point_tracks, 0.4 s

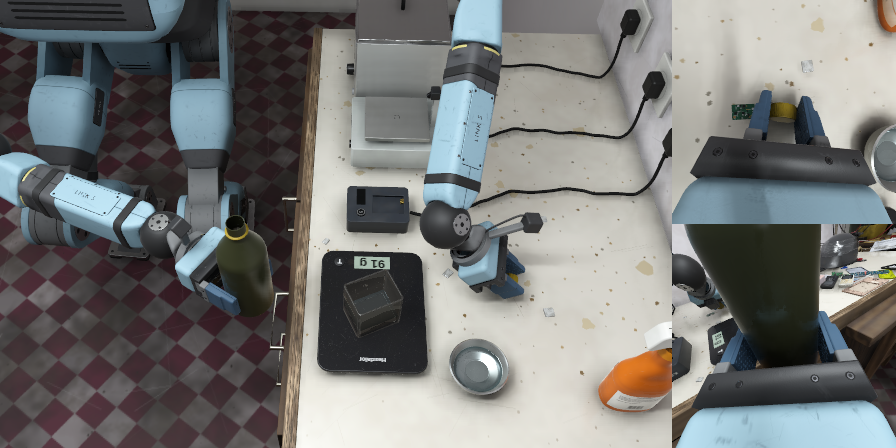R -133 91 995, 82 42 -37, -56 67 -49, 70. L 286 91 1075, 70 53 48, -21 79 -57, 31. Camera 1670, 0 -59 -81
0: (188.2, 248.6, 1.040)
1: (265.2, 262.8, 1.017)
2: (227.9, 304.8, 0.973)
10: (465.4, 241.0, 1.018)
11: (508.8, 292.2, 1.061)
12: (510.5, 266.0, 1.090)

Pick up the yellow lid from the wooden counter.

0: (188.3, 248.5, 1.040)
1: (264.2, 263.9, 1.015)
2: (229.2, 303.4, 0.974)
10: (509.4, 237.0, 0.987)
11: (513.5, 293.2, 1.062)
12: (515.1, 268.4, 1.090)
